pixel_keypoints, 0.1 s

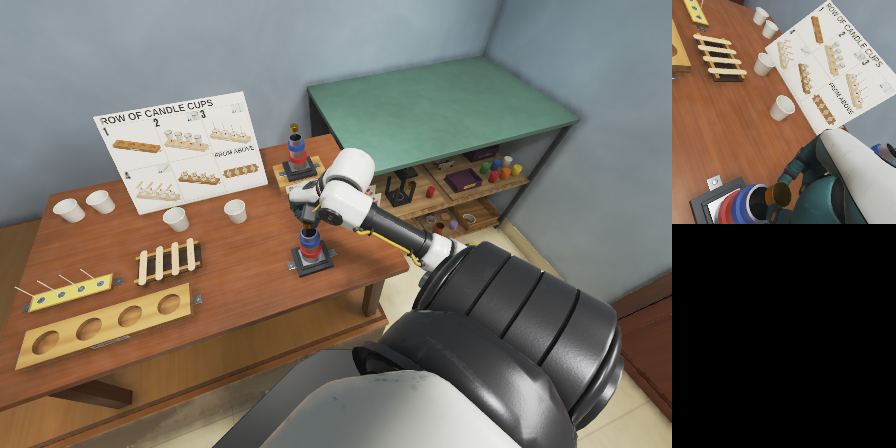R -68 -6 697, 0 62 78, -82 -45 35, 8, tips 14 31 123, 15 64 124, 7 44 66, -10 40 59, -21 40 53. Base. Head -45 52. Camera 721, 0 -62 -79

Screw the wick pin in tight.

R467440499473498500469490500t504519494i504481493m500500497r500501498l500501498 B500500500
